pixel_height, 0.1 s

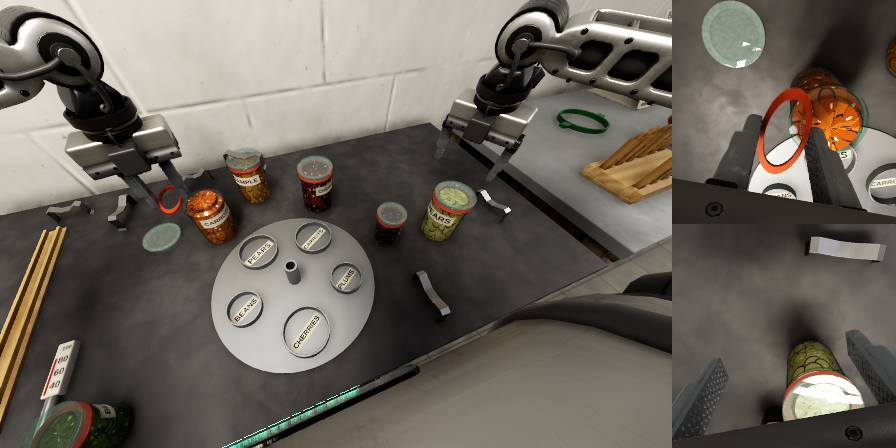R 256 283 380, 8 99 9, 74 0 -67, 96. L -292 282 287, -1 100 -1, 86 1 51, 36. Base. Head -20 52. Camera 422, 0 78 62, 100 0 0

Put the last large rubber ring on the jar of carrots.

R481172115497515504500 L188188140501499499496 B500500500
